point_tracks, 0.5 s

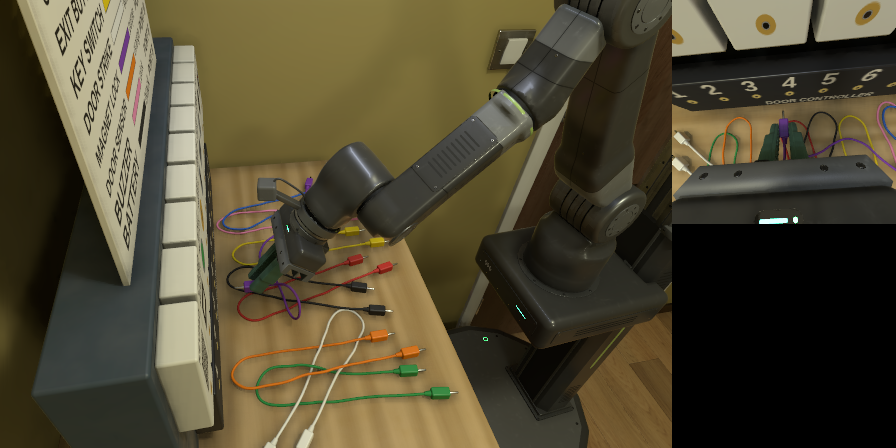R -117 83 712, -64 64 42, -22 -67 70, 13. Camera 643, 7 -73 -68
0: (306.6, 227.4, 0.662)
1: (258.8, 286.8, 0.700)
2: (256.5, 270.3, 0.723)

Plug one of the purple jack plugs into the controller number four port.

0: (291.3, 224.7, 0.666)
1: (244.2, 280.2, 0.710)
2: (243.1, 270.1, 0.724)
